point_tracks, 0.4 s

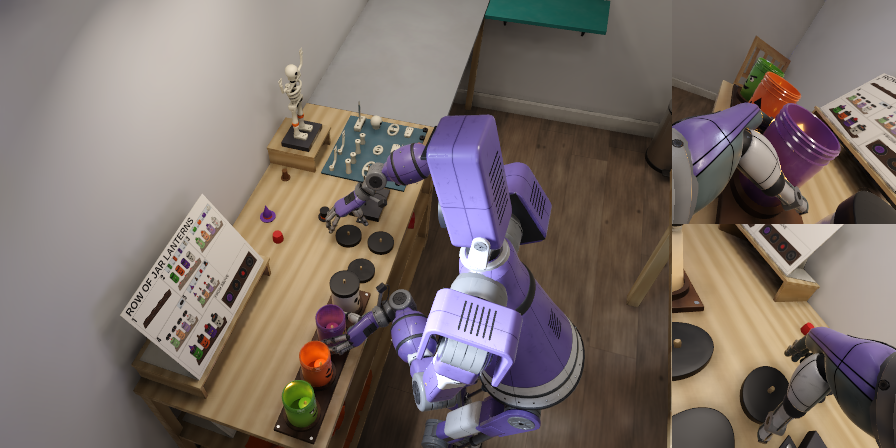R 40 7 1934, 6 64 77, -98 17 -7, 96, tips 16 -13 123, 21 106 124, 4 106 126, -12 106 121. L -17 301 1684, -85 3 52, 34 -73 59, 96, tips 15 9 124, 21 -103 125, 4 -103 126, -13 -103 121. Base. Camera 1552, -6 -64 -77
0: (345.4, 201.0, 1.842)
1: (364.2, 222.2, 1.938)
2: (329.8, 228.2, 1.930)
3: (0.016, -0.013, 0.123)
4: (0.021, 0.106, 0.124)
5: (0.004, 0.106, 0.126)
6: (-0.012, 0.106, 0.121)
10: (365.7, 330.1, 1.621)
11: (335.9, 310.8, 1.718)
12: (322.1, 344.5, 1.649)
13: (0.015, 0.009, 0.124)
14: (0.021, -0.103, 0.125)
15: (0.004, -0.103, 0.126)
16: (-0.013, -0.103, 0.121)
base: (0.000, 0.000, 0.000)

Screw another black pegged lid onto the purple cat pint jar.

0: (345.6, 201.2, 1.841)
1: (364.4, 222.3, 1.937)
2: (330.0, 228.3, 1.930)
3: (0.015, -0.013, 0.123)
4: (0.022, 0.105, 0.124)
6: (-0.012, 0.107, 0.121)
10: (364.9, 330.7, 1.626)
11: (335.3, 311.4, 1.723)
12: (321.4, 345.1, 1.655)
14: (0.021, -0.102, 0.125)
